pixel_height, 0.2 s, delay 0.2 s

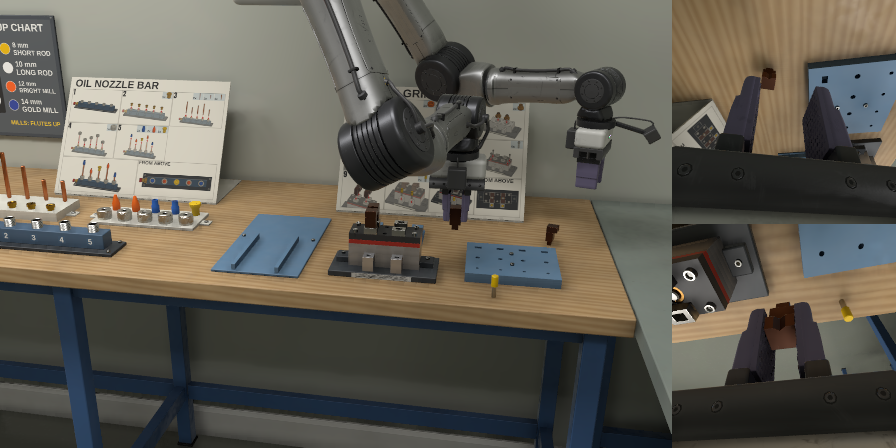R 212 445 1227, 1 100 0, 98 -1 -19, 20. L 484 419 1342, 0 100 0, -48 0 -88, 38. Base. Camera 573, 0 36 93, 100 0 0

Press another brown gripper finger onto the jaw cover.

R403202139500500501480 L588178154 B500500500
